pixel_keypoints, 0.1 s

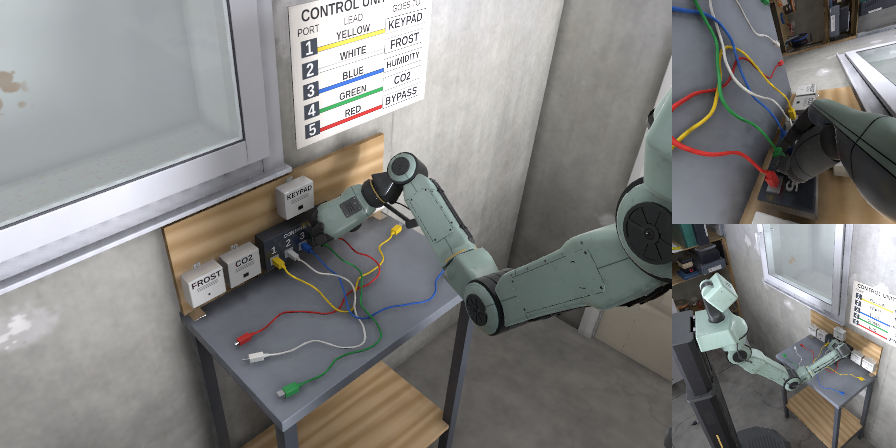R -32 34 1281, -43 36 83, -76 35 -55, 1, tips 20 43 148, 21 72 149, 8 54 76, -13 52 67. Base. Camera 834, -1 -82 -58

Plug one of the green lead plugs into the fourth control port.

R509492500491517501482524498t501499500i500501500m500500500r500500500
